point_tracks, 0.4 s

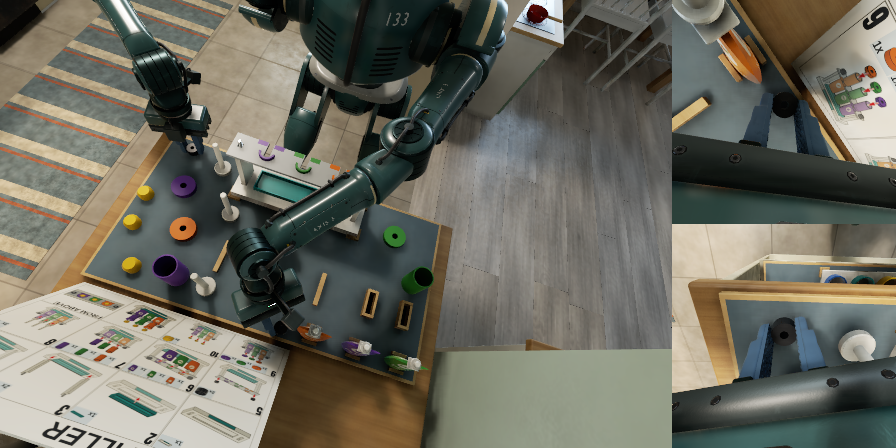R -337 -180 713, -15 38 91, 99 9 12, 25. L -108 194 587, 6 72 69, -89 35 -29, 24. Base. Camera 1416, 14 -39 -91
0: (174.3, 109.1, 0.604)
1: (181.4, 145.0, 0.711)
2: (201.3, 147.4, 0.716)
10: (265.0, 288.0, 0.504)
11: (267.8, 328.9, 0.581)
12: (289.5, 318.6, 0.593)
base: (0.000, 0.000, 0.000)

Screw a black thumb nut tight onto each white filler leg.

0: (168.0, 83.5, 0.537)
1: (182.7, 128.5, 0.645)
2: (193.2, 129.4, 0.648)
10: (263.8, 273.8, 0.444)
11: (277.0, 317.4, 0.525)
12: (287.5, 311.1, 0.532)
